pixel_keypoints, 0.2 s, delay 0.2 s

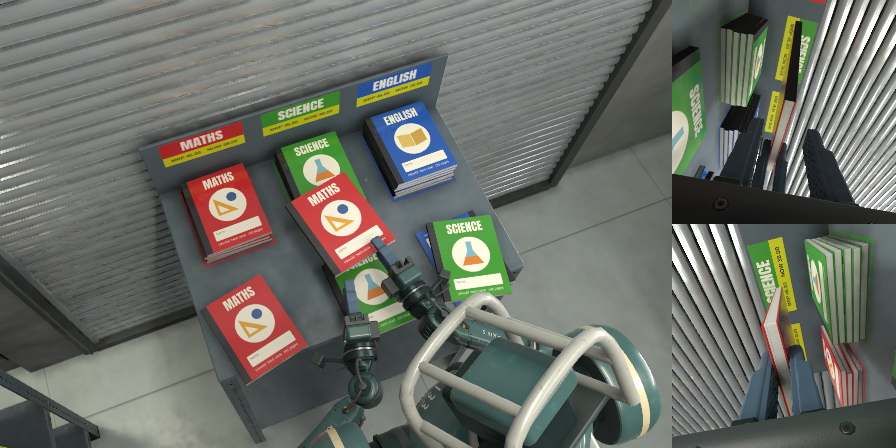R 87 44 1422, -55 -75 36, -2 44 90, 12. L 27 135 1376, -15 -88 44, 3 -45 -89, 36. Base. Camera 2302, 2 -45 -90

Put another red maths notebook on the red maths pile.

R573595500540526503540532496 L522643517511560527511565504 B500500500
